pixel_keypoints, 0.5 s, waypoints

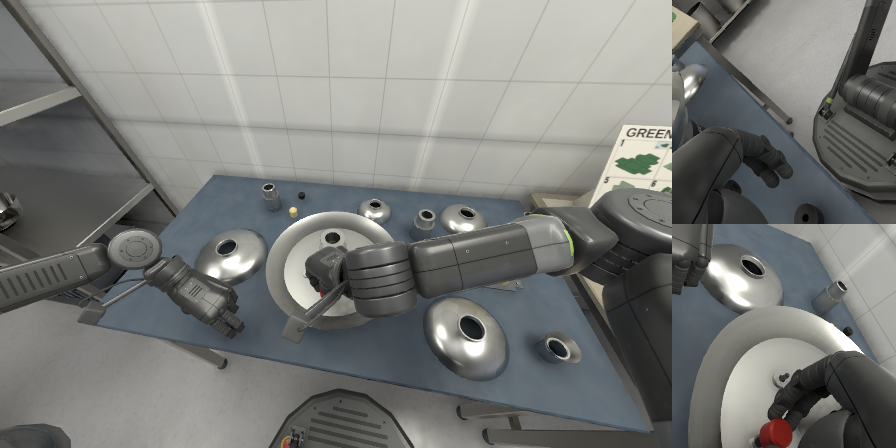R -20 134 445, 2 67 74, -58 -59 56, 17, tips 14 32 124, 24 63 125, 6 63 125, -10 43 56, -22 42 51. L -252 216 491, 2 67 74, -91 -29 30, 59, tips 15 -10 124, 23 -84 125, 6 -84 125, -10 -41 66, -21 -39 59. Base. Head 10 39. Camera 552, -2 -67 -74

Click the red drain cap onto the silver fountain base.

R486555523493610528487597509t502511497i499495498m500494498r500500500l500500500 L358611500371633502400658498t500500500i500500500m500500500r500500500l501501499
